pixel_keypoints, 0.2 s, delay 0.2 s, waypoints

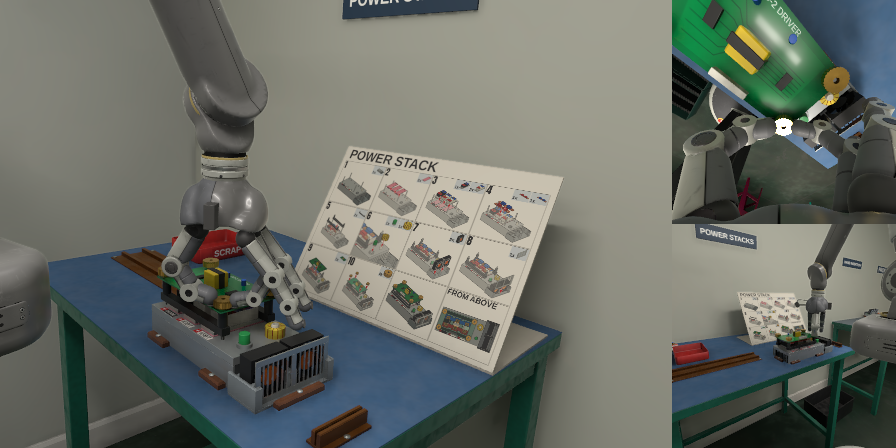R -154 109 738, -6 97 24, 99 8 -8, 17, tips 0 -21 157, 30 108 170, 0 19 159, -30 106 171. Base. Camera 391, 6 -97 -24

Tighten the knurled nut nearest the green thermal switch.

R388490499381615501396619498t500519488i500492504m500470480r500494504
